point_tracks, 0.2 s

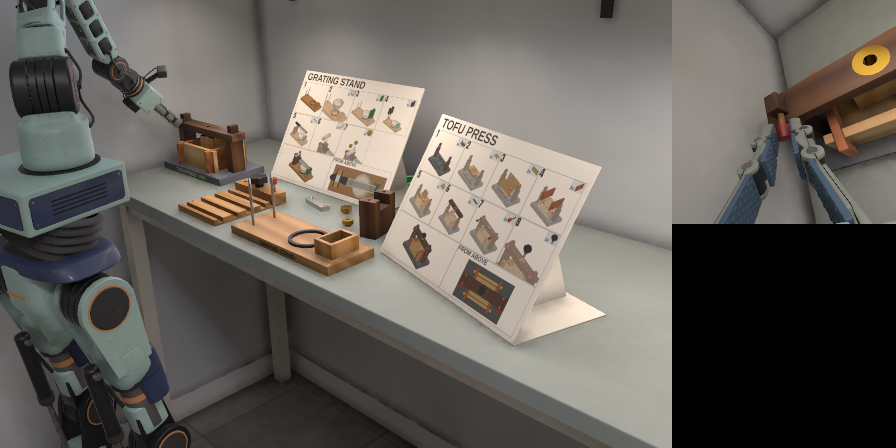R -458 -295 2058, 35 33 88, 65 59 -48, 16. Base. Camera 612, -5 -93 -37
0: (146.6, 96.9, 1.953)
1: (167.7, 114.2, 2.067)
2: (174.7, 120.9, 2.049)
base: (0.000, 0.000, 0.000)

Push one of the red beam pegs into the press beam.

0: (148.7, 96.5, 1.956)
1: (170.4, 114.5, 2.068)
2: (175.9, 119.7, 2.055)
